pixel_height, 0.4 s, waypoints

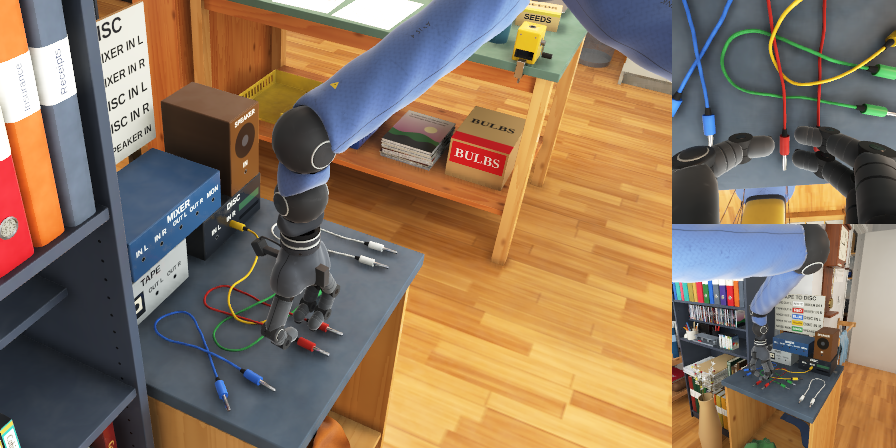R -6 842 839, 2 100 -1, 56 0 83, 21, tips 0 -23 159, 15 21 160, -15 21 160. Base. Camera 873, 4 60 80, 100 -7 0

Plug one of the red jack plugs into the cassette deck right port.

R297343004500494500501t500500500i500500500m500500500 B500500500
